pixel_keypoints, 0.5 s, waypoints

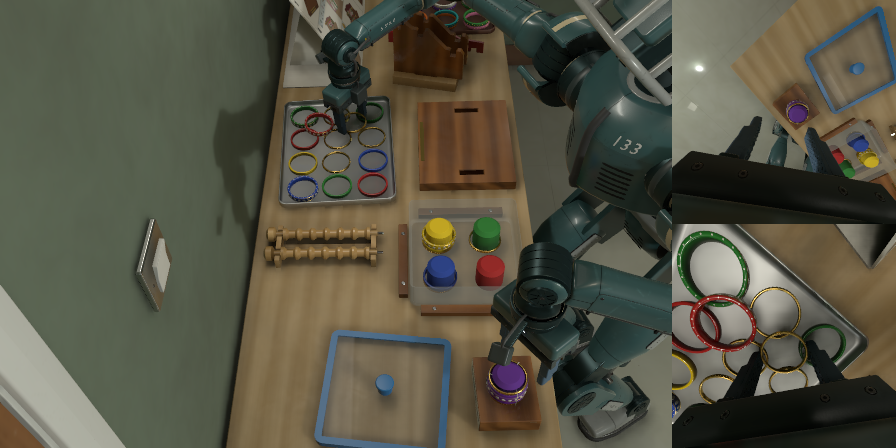R 37 -239 1711, 13 60 79, 64 -66 39, 61. L 268 189 1057, 9 62 78, -59 -60 55, 60. Base. Camera 1209, -8 -62 -78

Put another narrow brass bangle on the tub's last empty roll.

R522286460518363463538332462
